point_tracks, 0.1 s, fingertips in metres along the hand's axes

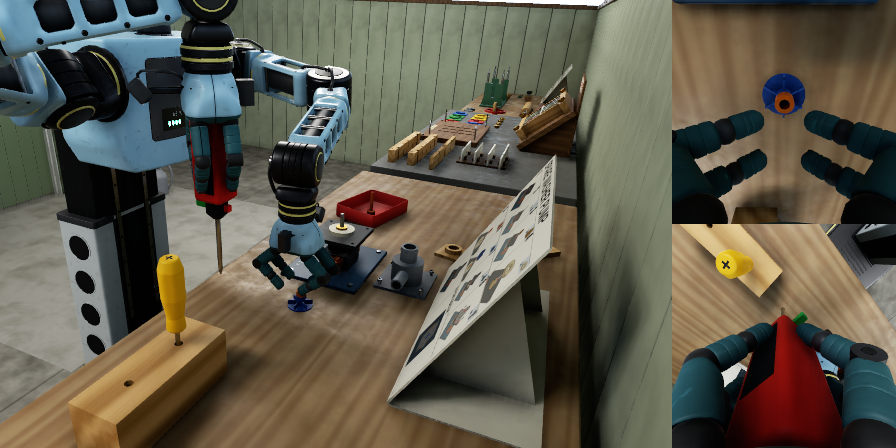R -155 -59 642, -4 91 42, -36 -40 84, 17, tips 19 -16 129, 19 17 130, -19 18 130, -19 -17 130. L -68 112 844, -5 92 39, 91 20 -36, 27, tips 19 22 109, 19 -22 109, -19 -21 109, -19 22 109. Base. Camera 1326, 5 -92 -39
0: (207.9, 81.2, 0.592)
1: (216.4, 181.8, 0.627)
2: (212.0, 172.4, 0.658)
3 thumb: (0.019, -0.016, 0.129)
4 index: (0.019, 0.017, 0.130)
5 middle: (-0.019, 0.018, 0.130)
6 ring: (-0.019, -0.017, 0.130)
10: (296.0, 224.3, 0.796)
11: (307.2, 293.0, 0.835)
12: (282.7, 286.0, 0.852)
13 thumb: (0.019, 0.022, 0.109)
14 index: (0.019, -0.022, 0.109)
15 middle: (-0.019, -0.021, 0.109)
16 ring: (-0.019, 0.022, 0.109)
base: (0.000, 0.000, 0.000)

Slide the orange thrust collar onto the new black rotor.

0: (207.6, 80.4, 0.592)
1: (215.3, 179.1, 0.633)
2: (212.7, 173.5, 0.651)
3 thumb: (0.018, 0.013, 0.112)
4 index: (0.021, -0.025, 0.099)
5 middle: (-0.019, -0.025, 0.099)
6 ring: (-0.019, 0.025, 0.098)
10: (295.6, 230.5, 0.801)
11: (307.2, 298.5, 0.840)
12: (282.9, 291.7, 0.857)
14 index: (0.019, -0.021, 0.108)
